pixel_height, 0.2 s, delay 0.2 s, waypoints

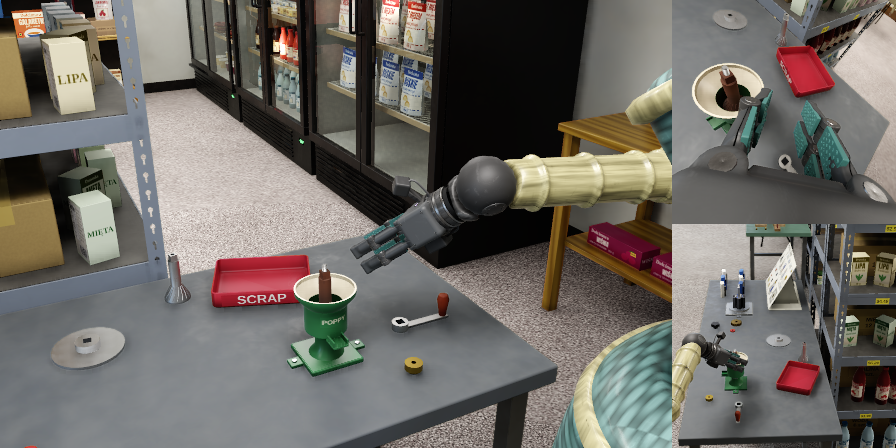R 57 493 999, -69 63 37, 47 -1 89, 41. Camera 664, 0 41 91, 100 1 0

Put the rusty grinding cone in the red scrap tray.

R331236216500501500500
